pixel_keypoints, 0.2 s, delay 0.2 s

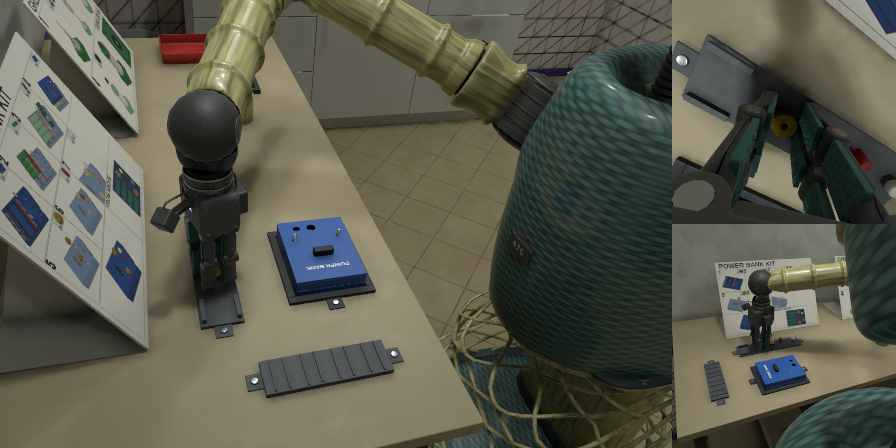R -179 62 826, -9 78 62, -53 -56 63, 24. Camera 609, 9 -78 -62

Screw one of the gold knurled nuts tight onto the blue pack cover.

R374460497380566507375553488
